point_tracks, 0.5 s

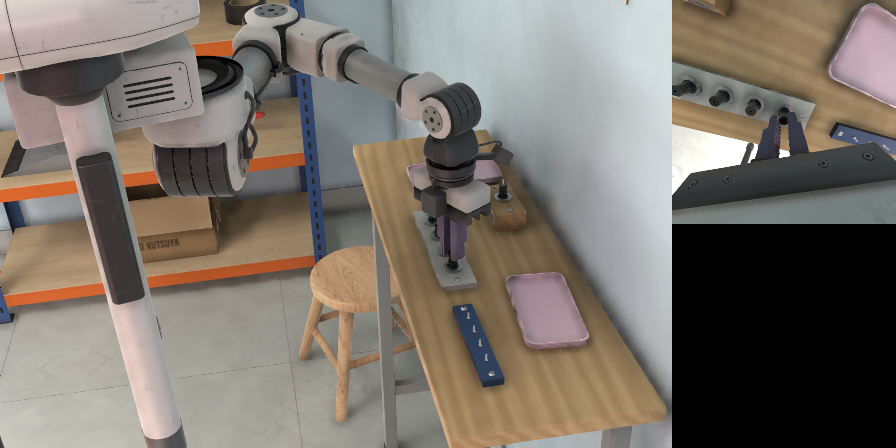R 173 36 1316, 8 85 53, 61 38 -70, 12. Base. Camera 1579, -7 -85 -52
0: (450.3, 177.0, 1.253)
1: (443.7, 243.3, 1.327)
2: (458.9, 251.9, 1.305)
base: (0.000, 0.000, 0.000)

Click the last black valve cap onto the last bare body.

0: (450.5, 185.8, 1.260)
1: (445.2, 252.0, 1.333)
2: (457.7, 259.2, 1.314)
